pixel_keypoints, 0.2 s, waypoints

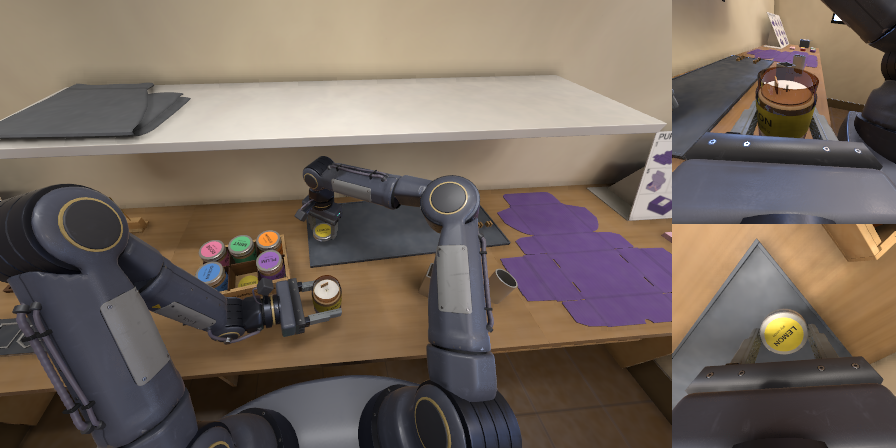R -41 20 780, -1 66 75, -87 -38 32, 66. L -11 172 568, 95 -11 30, 28 69 -66, 66. Base. Head -8 46. Camera 634, 0 -69 -73

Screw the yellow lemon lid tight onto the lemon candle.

R485474416498522435475508426 L443624500499631506491587494 B500500500 E501500
